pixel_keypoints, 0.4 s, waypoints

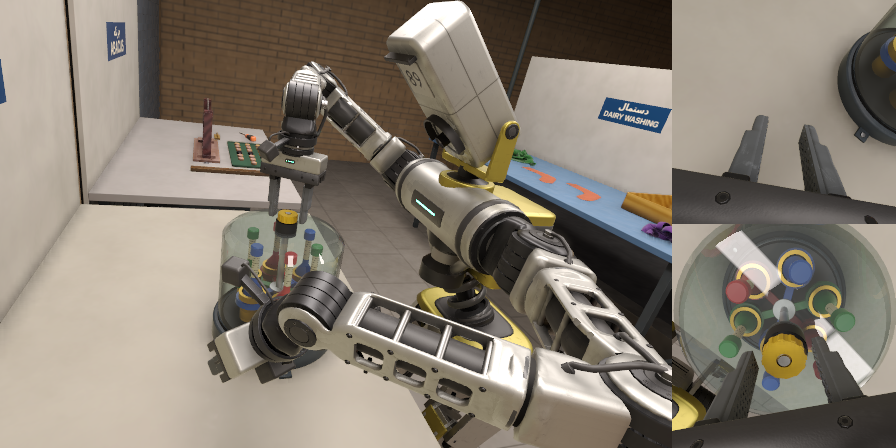R -91 -21 792, -16 91 39, -95 -25 19, 50. L -141 180 554, -58 45 68, 68 -18 71, 30. Base. Camera 571, 16 -91 -39

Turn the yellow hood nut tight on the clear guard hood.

R459391500467480534435484466 L437663500409688500377711500 B500500500
